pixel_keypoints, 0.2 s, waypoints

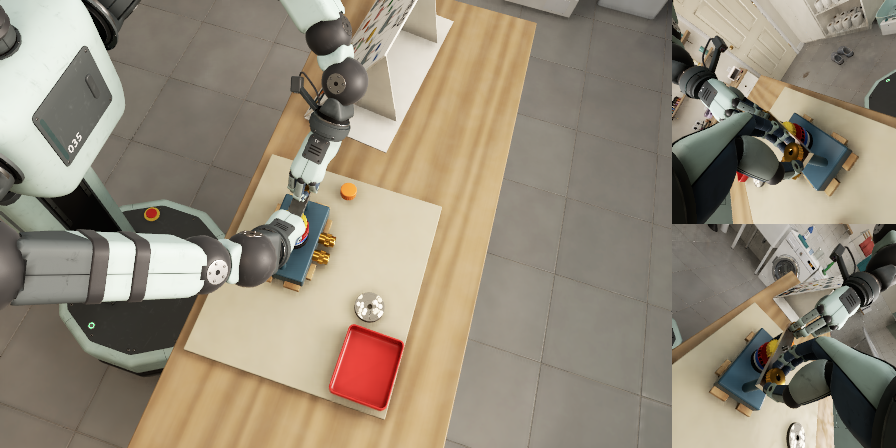R -93 36 874, -7 43 90, 42 -81 41, 20, tips 14 23 104, 20 54 105, 5 56 105, -8 35 47. L -53 -68 926, -5 43 90, 47 -78 40, 20, tips 12 -22 104, 20 -55 106, 5 -54 105, -9 -35 47. Base. Camera 936, 5 -43 -90

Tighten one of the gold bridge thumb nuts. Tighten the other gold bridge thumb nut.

R441482498437537504450525494t498517495i498491498m499493498r500500500 L469380499475434494462444504t503485496i499510497m499507497r500500500 B500500500
